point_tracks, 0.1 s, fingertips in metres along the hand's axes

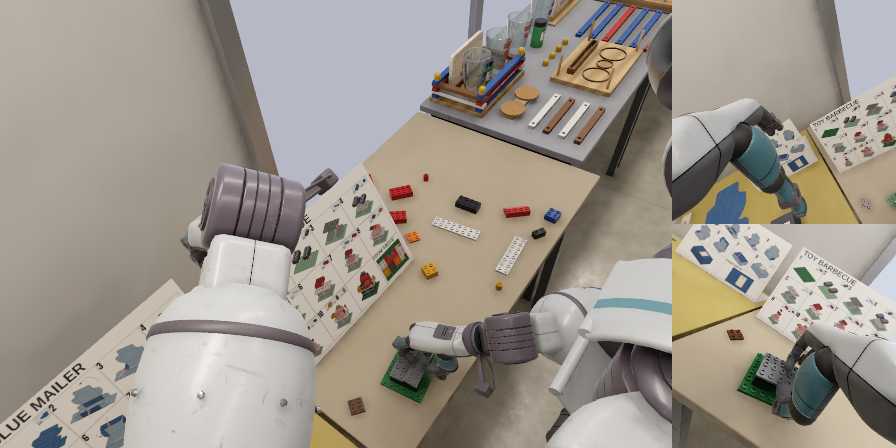R 180 302 1076, -10 63 77, -85 -46 27, 14, tips 25 34 134, 26 80 135, 9 56 79. L -126 76 695, 12 66 74, 76 42 -50, 119, tips 22 14 152, 30 -130 154, 6 -130 154. Base. Camera 1052, -12 -66 -74
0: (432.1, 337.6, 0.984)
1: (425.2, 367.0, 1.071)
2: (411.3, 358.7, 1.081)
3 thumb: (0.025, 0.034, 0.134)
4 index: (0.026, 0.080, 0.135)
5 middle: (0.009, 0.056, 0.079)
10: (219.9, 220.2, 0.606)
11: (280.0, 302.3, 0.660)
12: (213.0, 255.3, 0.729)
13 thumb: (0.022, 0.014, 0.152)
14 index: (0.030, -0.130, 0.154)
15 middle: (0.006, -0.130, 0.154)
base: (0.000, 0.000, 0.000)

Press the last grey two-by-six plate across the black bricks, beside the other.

0: (433.5, 336.3, 0.988)
1: (422.5, 365.5, 1.075)
2: (414.3, 360.5, 1.080)
3 thumb: (0.025, 0.037, 0.132)
4 index: (0.027, 0.074, 0.133)
10: (220.3, 219.8, 0.606)
11: (280.4, 301.9, 0.660)
12: (213.3, 255.0, 0.729)
